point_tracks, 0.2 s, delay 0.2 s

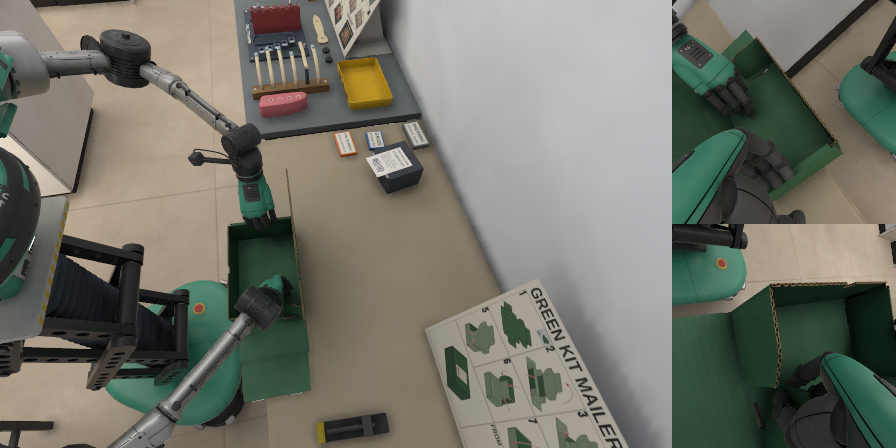R -117 204 819, 46 48 74, -58 -47 67, 15, tips 26 59 112, 19 69 125, -3 110 124, -13 81 122, -28 76 109. L -206 -30 876, -6 20 98, -14 -97 19, 31, tips 15 -22 124, 21 -67 124, 4 -68 124, -13 -72 121, -28 -74 109. Base. Camera 1645, 2 -51 -86
0: (253.7, 291.9, 0.730)
1: (289.5, 313.5, 0.807)
2: (282.3, 304.0, 0.831)
3: (0.026, 0.059, 0.112)
4: (0.019, 0.069, 0.125)
5: (-0.003, 0.110, 0.124)
6: (-0.013, 0.081, 0.122)
7: (-0.028, 0.076, 0.109)
10: (245.0, 198.4, 0.759)
11: (253.3, 201.6, 0.881)
12: (255.2, 220.7, 0.872)
13: (0.015, -0.022, 0.124)
14: (0.021, -0.067, 0.124)
15: (0.004, -0.068, 0.124)
16: (-0.013, -0.072, 0.121)
17: (-0.028, -0.074, 0.109)
base: (0.000, 0.000, 0.000)

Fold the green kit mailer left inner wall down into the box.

0: (253.8, 293.7, 0.740)
1: (287.5, 314.4, 0.819)
2: (283.3, 309.2, 0.834)
3: (0.022, 0.071, 0.103)
4: (0.021, 0.057, 0.122)
5: (0.004, 0.111, 0.125)
10: (246.9, 203.5, 0.770)
11: (254.6, 204.7, 0.892)
12: (256.7, 225.9, 0.882)
14: (0.021, -0.074, 0.126)
15: (0.003, -0.074, 0.126)
